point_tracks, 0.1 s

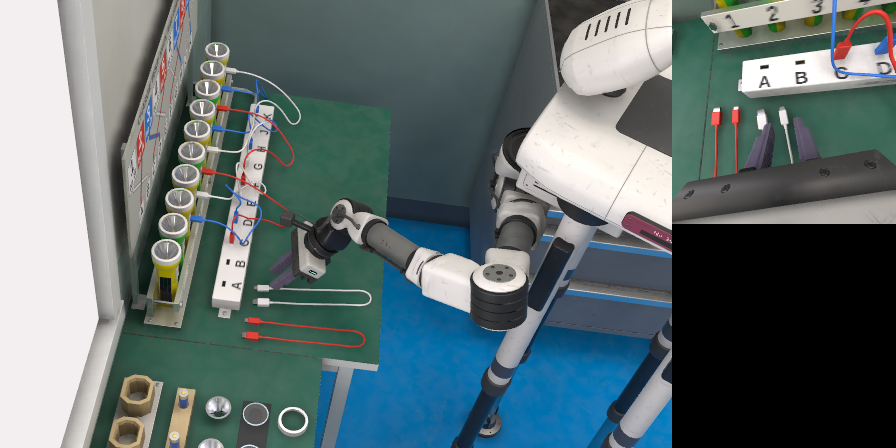R -118 105 1842, -66 52 54, -7 -76 65, 28. Base. Camera 2285, 12 -65 -75
0: (315.0, 245.0, 1.777)
1: (276.3, 284.9, 1.826)
2: (275.7, 266.0, 1.857)
base: (0.000, 0.000, 0.000)

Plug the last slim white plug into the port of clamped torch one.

0: (309.6, 249.2, 1.785)
1: (270.7, 288.5, 1.834)
2: (270.2, 269.5, 1.865)
